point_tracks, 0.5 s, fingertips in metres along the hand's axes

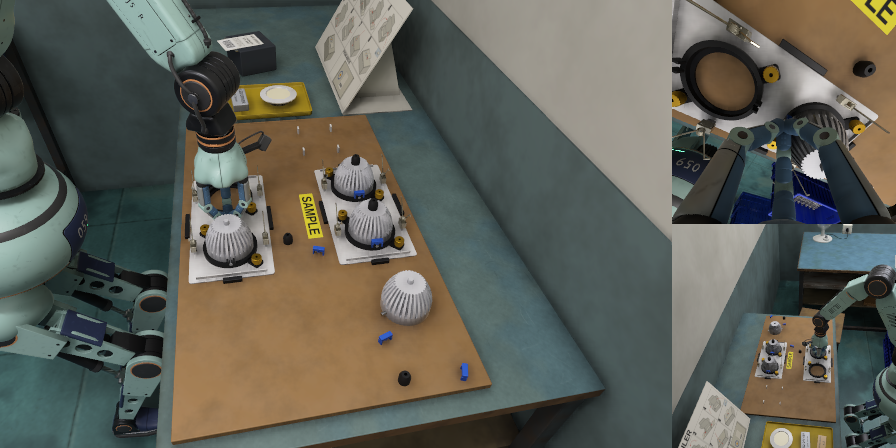R -196 -20 855, -4 73 68, 21 68 -71, 0, tips 0 -7 148, 5 4 147, -7 4 147. Base. Camera 637, 4 -73 -69
0: (218.6, 157.5, 0.773)
1: (226.8, 208.1, 0.862)
2: (227.4, 215.4, 0.848)
3 thumb: (0.000, -0.007, 0.148)
4 index: (0.005, 0.004, 0.147)
5 middle: (-0.007, 0.004, 0.147)
base: (0.000, 0.000, 0.000)

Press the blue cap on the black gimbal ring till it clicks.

0: (219.3, 165.1, 0.784)
1: (226.8, 214.2, 0.873)
2: (227.3, 221.5, 0.859)
3 thumb: (0.000, -0.002, 0.145)
4 index: (0.000, 0.001, 0.144)
5 middle: (-0.001, 0.001, 0.143)
